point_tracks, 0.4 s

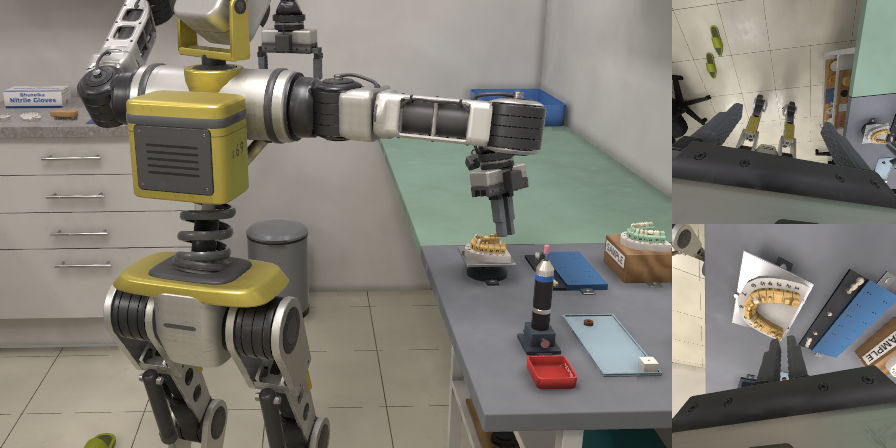R 327 11 1558, 15 98 13, 79 -19 58, 11. L -98 -299 1752, 1 95 32, 95 9 -29, 110. Base. Camera 612, 0 -95 -32
0: (496.6, 167.0, 1.543)
1: (498.9, 230.0, 1.550)
2: (509.5, 226.9, 1.567)
10: (288.3, 28.6, 1.713)
11: (318.1, 86.5, 1.733)
12: (261.9, 83.9, 1.770)
base: (0.000, 0.000, 0.000)

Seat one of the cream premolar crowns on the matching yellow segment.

0: (550.1, 185.7, 1.529)
1: (539.3, 246.7, 1.559)
2: (553.6, 245.3, 1.566)
10: (288.3, 28.6, 1.713)
11: (318.0, 86.5, 1.733)
12: (261.9, 84.0, 1.770)
